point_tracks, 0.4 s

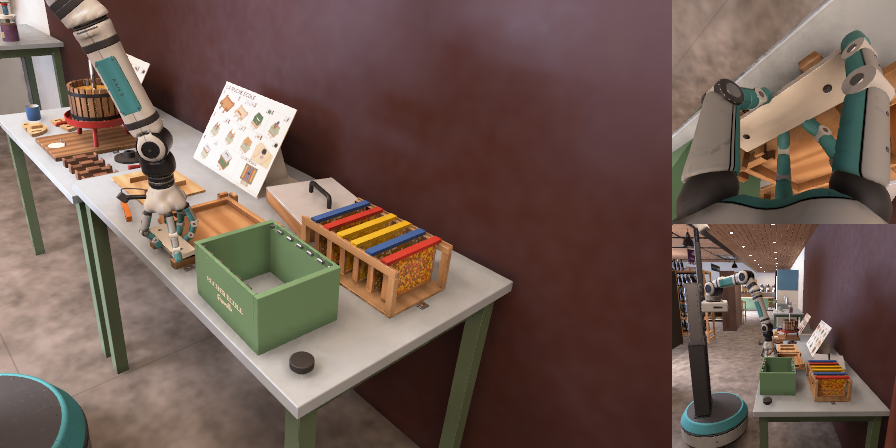R -411 34 1346, 0 86 51, 76 -34 56, 51, tips 0 -35 146, 91 -30 144, 19 26 146, -20 26 146, -99 -33 140. Base. Camera 718, 6 -89 -46
0: (163.2, 194.0, 1.284)
1: (157.9, 241.5, 1.326)
2: (184.0, 231.6, 1.366)
3: (0.000, -0.035, 0.146)
4: (0.091, -0.030, 0.144)
5: (0.019, 0.026, 0.146)
6: (-0.020, 0.026, 0.146)
7: (-0.099, -0.033, 0.140)
base: (0.000, 0.000, 0.000)

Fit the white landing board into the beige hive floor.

0: (159.8, 196.4, 1.281)
1: (160.6, 242.3, 1.332)
2: (180.9, 233.3, 1.361)
3: (0.000, -0.027, 0.143)
4: (0.090, -0.029, 0.145)
5: (0.021, 0.019, 0.144)
6: (-0.020, 0.019, 0.144)
7: (-0.100, -0.033, 0.140)
